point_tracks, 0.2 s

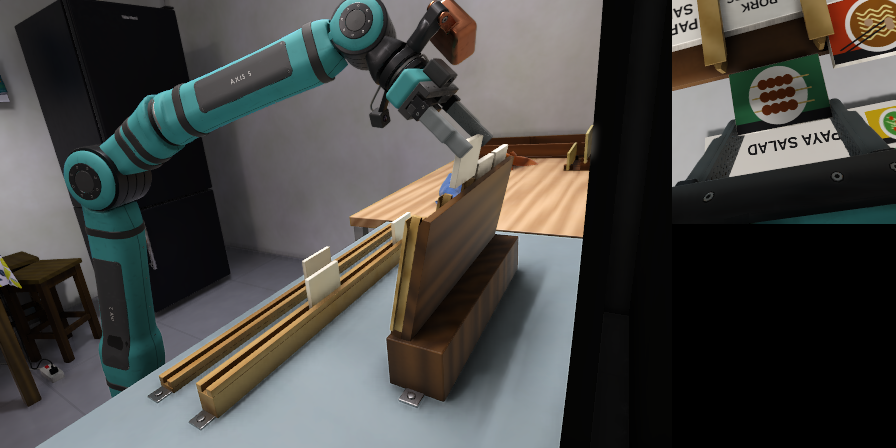R 185 -113 534, 64 74 -18, 57 -31 76, 87. Camera 373, -11 -95 -30
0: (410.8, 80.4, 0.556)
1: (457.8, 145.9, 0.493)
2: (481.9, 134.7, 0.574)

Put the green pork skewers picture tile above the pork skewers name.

0: (409.4, 91.5, 0.562)
1: (456.8, 157.0, 0.502)
2: (478.9, 145.3, 0.577)
